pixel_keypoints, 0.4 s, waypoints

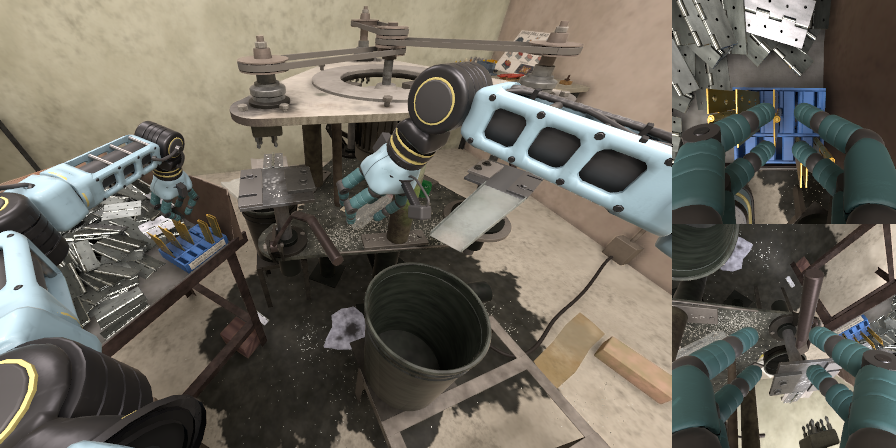R 46 -28 458, -35 49 80, -89 10 -45, 39, tips 19 -28 131, 19 28 131, -19 28 131, -19 -28 131. L -432 -38 710, -29 61 74, 51 -56 66, 14, tips 19 16 131, 19 -15 131, -19 -15 131, -19 15 131. Base. Head 29 40. Camera 572, 0 -76 -65

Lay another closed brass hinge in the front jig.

R562405500540473502510477497t500500500i500501500m500500500r500500500 L355433496365472503351484495t500499500i500500500m500500500r500500500 B500500500 E500500
